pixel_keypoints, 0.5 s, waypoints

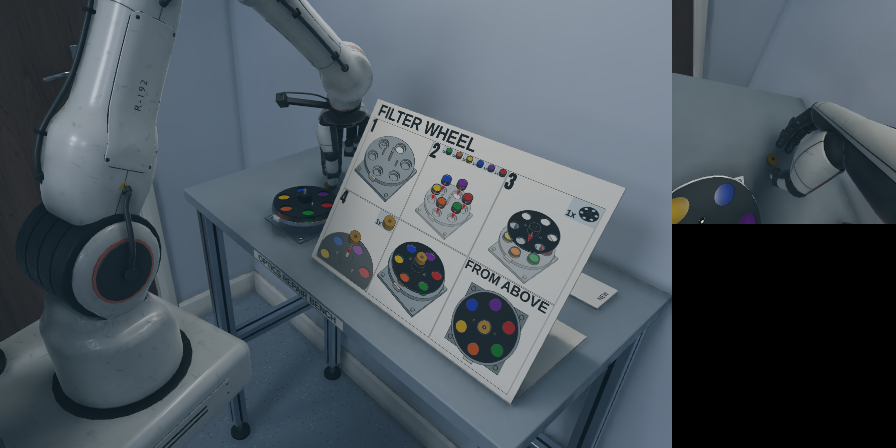R -8 -112 1140, -1 85 52, -1 -52 85, 38, tips 21 37 176, 33 96 178, 9 96 178, -14 57 94, -31 56 85. Base. Camera 1408, 0 -85 -53

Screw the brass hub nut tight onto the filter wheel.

R493355507493440509493424504t501502500i500498500m500499500l500500500 B500500500
